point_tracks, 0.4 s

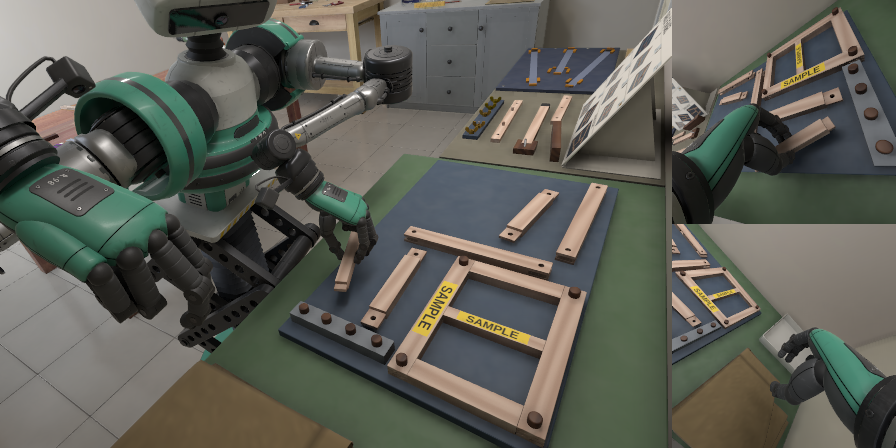R -146 67 354, 13 82 56, 95 6 -32, 40, tips 15 19 124, 24 74 126, 6 75 125, -10 40 66, -22 39 60. L 25 53 725, 13 81 57, -97 -2 24, 14, tips 15 -31 124, 23 -60 125, 7 -61 125, -10 -40 59, -21 -40 53. Base. Camera 519, -13 -82 -56
0: (101.3, 178.9, 0.286)
1: (136.6, 297.4, 0.363)
2: (194.1, 306.1, 0.344)
3: (0.015, 0.019, 0.124)
4: (0.024, 0.074, 0.126)
5: (0.006, 0.075, 0.125)
6: (-0.010, 0.040, 0.066)
7: (-0.022, 0.039, 0.060)
10: (340.8, 194.8, 0.657)
11: (339.6, 252.5, 0.729)
12: (358.7, 253.2, 0.721)
13: (0.015, -0.031, 0.124)
14: (0.023, -0.060, 0.125)
15: (0.007, -0.061, 0.125)
16: (-0.010, -0.040, 0.059)
17: (-0.021, -0.040, 0.053)
base: (0.000, 0.000, 0.000)

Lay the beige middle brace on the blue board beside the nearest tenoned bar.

0: (228.1, 172.1, 0.359)
1: (232.0, 276.8, 0.430)
2: (288.7, 273.6, 0.422)
4: (0.024, 0.075, 0.126)
5: (0.006, 0.074, 0.125)
6: (-0.010, 0.040, 0.067)
7: (-0.021, 0.039, 0.061)
10: (386.3, 166.6, 0.680)
11: (384.8, 225.4, 0.750)
12: (395.8, 225.7, 0.745)
13: (0.018, -0.058, 0.113)
14: (0.021, -0.045, 0.120)
15: (0.006, -0.048, 0.119)
16: (-0.010, -0.041, 0.057)
17: (-0.021, -0.041, 0.051)
